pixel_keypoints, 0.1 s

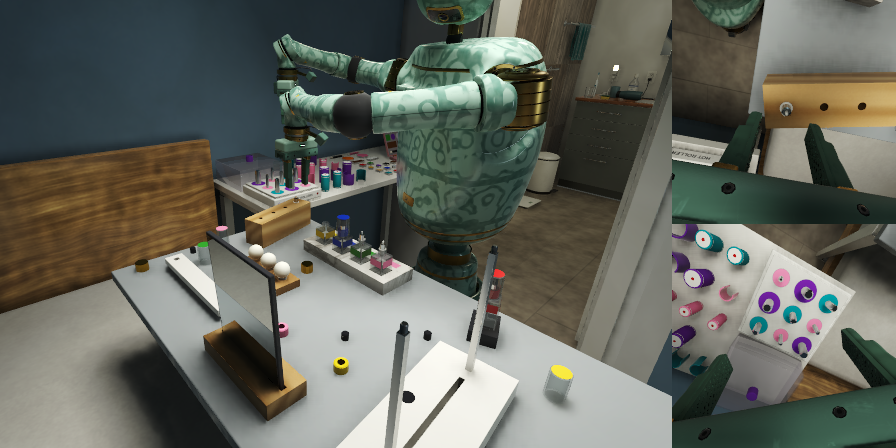R -158 -359 1340, -1 91 40, -13 40 -91, 110. L -110 -119 1112, -3 91 41, -74 25 -62, 45. Base. Camera 1275, 2 -91 -41

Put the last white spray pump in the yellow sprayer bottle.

R451284500 L460375502451442502469435501 B500500500
